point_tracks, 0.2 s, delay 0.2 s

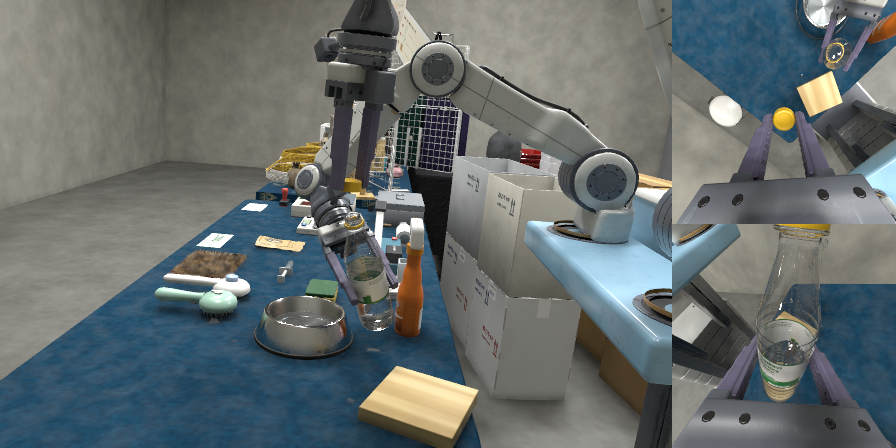R 59 104 895, 39 72 -57, -92 35 -17, 59. L 17 -56 700, -11 95 28, 75 -11 66, 31. Camera 468, 7 -97 -24
0: (342.1, 232.9, 0.964)
1: (393.7, 278.6, 0.902)
2: (349.0, 297.0, 0.888)
10: (360.9, 79.9, 0.666)
11: (363.3, 176.9, 0.717)
12: (333.7, 179.1, 0.683)

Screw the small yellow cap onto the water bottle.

0: (385.3, 262.0, 0.897)
1: (443.5, 311.9, 0.831)
2: (399.4, 324.2, 0.804)
10: (430.2, 91.5, 0.712)
11: (426.9, 181.9, 0.761)
12: (404.5, 184.0, 0.731)
